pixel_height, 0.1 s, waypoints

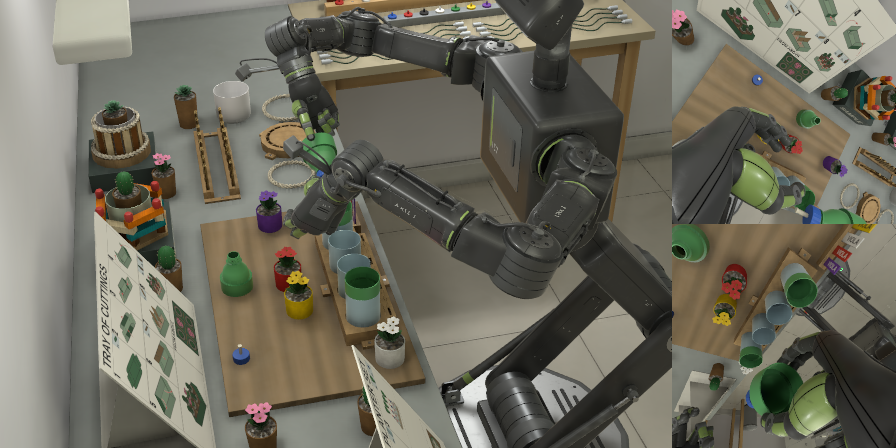R -73 979 1592, 21 29 -93, 27 90 34, 57, tips 15 10 125, 24 81 125, 6 82 125, -10 43 56, -22 42 51. L -95 981 1417, -18 40 90, 48 -76 44, 46, tips 16 -16 124, 23 -77 125, 6 -78 125, -10 -40 66, -21 -40 59. Base. Camera 1301, -2 59 81, 100 4 0

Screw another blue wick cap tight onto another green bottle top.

R319146321518488530486t501516499i499493500m501493498r500500500l500500500 L280213306455510507499t501501500i500501500m500500500r500499499l500501501 B500501500
